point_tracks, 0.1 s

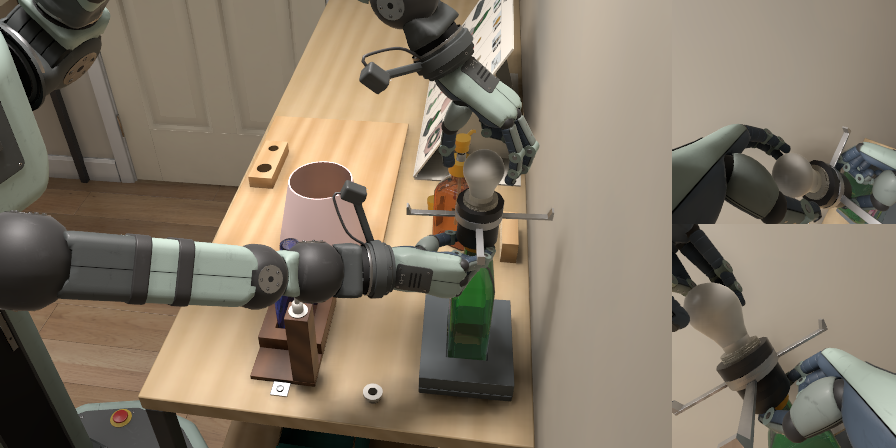R 164 23 831, 67 -33 67, 74 41 -54, 14, tips 13 21 104, 13 58 105, 6 38 52, -9 37 47. L 159 -64 763, 5 77 63, -90 -24 37, 59, tips 13 -3 105, 20 -74 105, 6 -75 105, -8 -34 54. Base. Camera 1545, -5 -77 -64
0: (413.1, 281.2, 0.751)
1: (460.6, 236.0, 0.840)
2: (485.1, 248.2, 0.822)
3: (0.013, 0.021, 0.104)
4: (0.013, 0.058, 0.105)
5: (0.006, 0.038, 0.052)
6: (-0.009, 0.037, 0.047)
10: (489.9, 63.8, 0.686)
11: (445.8, 156.8, 0.777)
12: (515.8, 172.1, 0.748)
13: (0.013, -0.003, 0.105)
14: (0.020, -0.074, 0.105)
15: (0.006, -0.075, 0.105)
16: (-0.008, -0.034, 0.054)
base: (0.000, 0.000, 0.000)

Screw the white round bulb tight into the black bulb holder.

0: (412.9, 281.4, 0.750)
1: (465.3, 238.6, 0.836)
2: (479.7, 245.8, 0.825)
3: (0.017, 0.053, 0.089)
4: (0.019, 0.025, 0.089)
10: (490.9, 65.1, 0.687)
11: (445.2, 167.4, 0.764)
12: (517.6, 163.6, 0.762)
16: (-0.008, -0.034, 0.055)
